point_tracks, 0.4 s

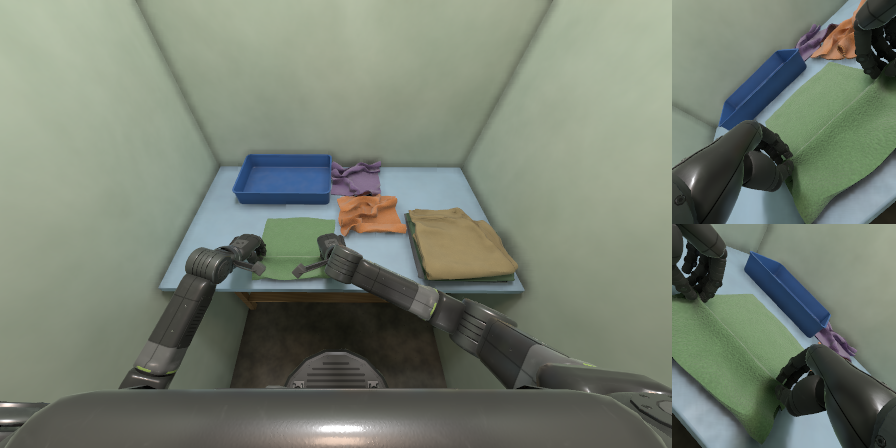R -32 106 719, -4 52 86, -27 -83 49, 0, tips 17 44 122, 21 61 126, 4 59 126, -13 51 122, -27 53 110. L -245 107 719, 2 52 86, -17 85 -51, 0, tips 18 -45 122, 22 -59 126, 4 -55 125, -13 -53 122, -27 -55 109. Base. Head 0 52. Camera 666, 0 -62 -79
0: (324.9, 239.2, 0.616)
1: (325.7, 259.1, 0.714)
2: (324.1, 253.3, 0.724)
3: (0.017, 0.044, 0.122)
4: (0.021, 0.061, 0.126)
5: (0.004, 0.059, 0.126)
6: (-0.013, 0.051, 0.122)
7: (-0.027, 0.053, 0.110)
10: (244.9, 239.4, 0.616)
11: (257.5, 259.3, 0.713)
12: (259.7, 253.5, 0.724)
13: (0.018, -0.045, 0.122)
14: (0.022, -0.059, 0.126)
15: (0.004, -0.055, 0.125)
16: (-0.013, -0.053, 0.122)
17: (-0.027, -0.055, 0.109)
base: (0.000, 0.000, 0.000)
head: (0.000, 0.906)

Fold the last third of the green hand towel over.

0: (324.5, 235.9, 0.616)
1: (326.1, 258.9, 0.709)
2: (323.2, 248.6, 0.727)
3: (0.014, 0.027, 0.125)
4: (0.021, 0.063, 0.126)
5: (0.004, 0.064, 0.126)
6: (-0.013, 0.064, 0.122)
7: (-0.027, 0.063, 0.110)
10: (244.9, 236.5, 0.615)
11: (256.4, 259.6, 0.708)
12: (260.7, 248.4, 0.728)
13: (0.014, -0.027, 0.125)
14: (0.021, -0.063, 0.125)
15: (0.004, -0.064, 0.125)
16: (-0.013, -0.064, 0.122)
17: (-0.027, -0.066, 0.109)
